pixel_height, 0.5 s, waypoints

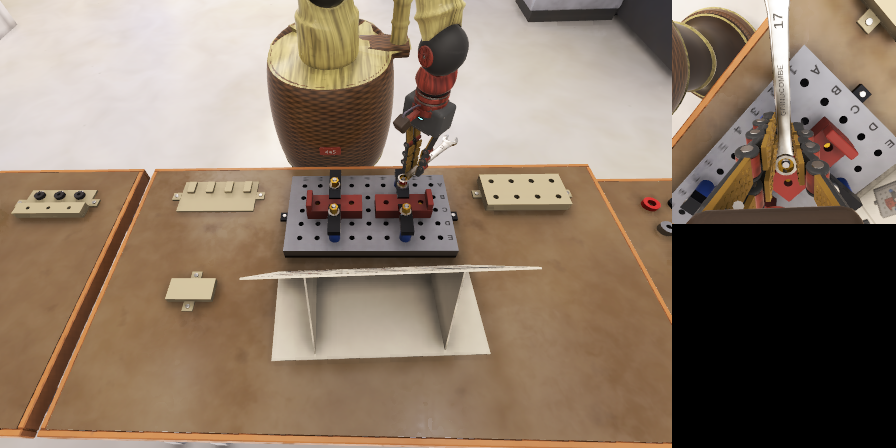R 163 598 598, -2 100 2, 69 3 -72, 15. Base. Camera 709, -3 81 59, 100 4 0

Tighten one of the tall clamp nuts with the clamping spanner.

R419169110500546499485 B500500500
